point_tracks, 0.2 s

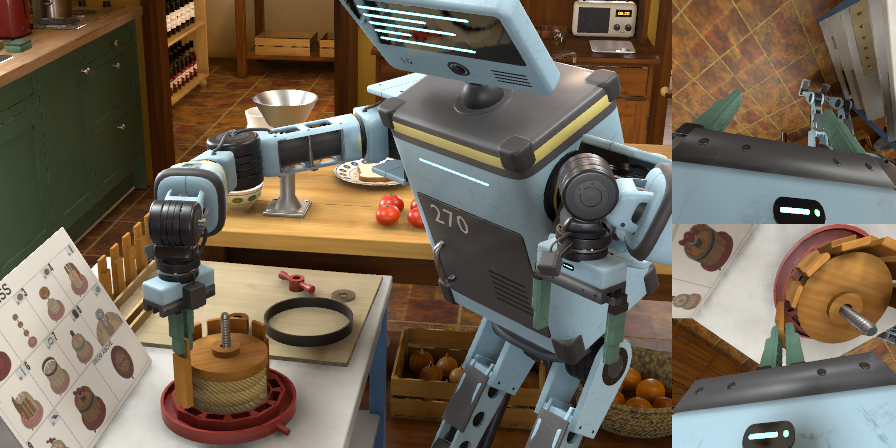R -246 192 1652, 0 94 35, 64 -27 72, 7. L 315 147 1357, 1 93 37, -59 -29 75, 110. Base. Camera 944, 0 -93 -37
0: (177.6, 274.3, 1.610)
1: (175.2, 345.9, 1.643)
2: (187.7, 340.0, 1.662)
10: (581.1, 251.0, 1.313)
11: (537.5, 316.9, 1.406)
12: (612.9, 354.0, 1.308)
base: (0.000, 0.000, 0.000)

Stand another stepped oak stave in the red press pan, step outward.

0: (180.6, 275.2, 1.614)
1: (179.7, 345.8, 1.649)
2: (188.9, 341.4, 1.664)
10: (581.2, 251.3, 1.313)
11: (537.6, 317.1, 1.406)
12: (613.0, 354.2, 1.308)
